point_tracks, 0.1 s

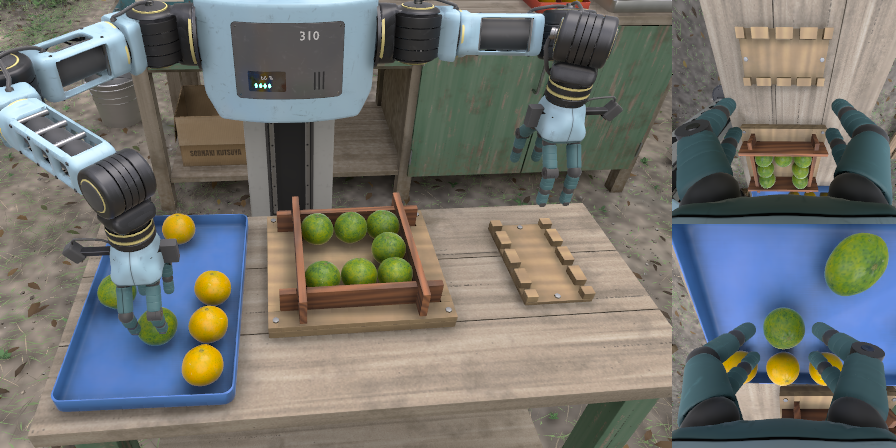R -268 119 794, -3 76 65, -10 -65 76, 58, tips 19 -37 131, 19 37 131, -19 37 131, -19 -37 131. L 324 -78 867, -3 76 65, 10 65 -75, 100, tips 19 58 131, 19 -58 131, -19 -58 131, -19 58 131. Base. Camera 692, 3 -76 -65
0: (134.2, 244.2, 0.717)
1: (147.0, 325.8, 0.765)
2: (155.1, 285.4, 0.823)
3: (0.019, -0.037, 0.131)
4: (0.019, 0.037, 0.131)
5: (-0.019, 0.037, 0.131)
6: (-0.019, -0.037, 0.131)
10: (561.1, 106.2, 0.789)
11: (553.7, 196.9, 0.822)
12: (524.9, 153.2, 0.912)
13: (0.019, 0.058, 0.131)
14: (0.019, -0.058, 0.131)
15: (-0.019, -0.058, 0.131)
16: (-0.019, 0.058, 0.131)
base: (0.000, 0.000, 0.000)

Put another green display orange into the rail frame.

0: (134.6, 246.2, 0.719)
1: (147.3, 327.0, 0.767)
2: (155.2, 287.5, 0.825)
3: (0.019, -0.034, 0.131)
4: (0.019, 0.035, 0.131)
5: (-0.019, 0.035, 0.131)
6: (-0.019, -0.034, 0.131)
10: (561.1, 106.1, 0.789)
11: (553.6, 196.8, 0.822)
12: (524.9, 153.2, 0.912)
13: (0.019, 0.057, 0.131)
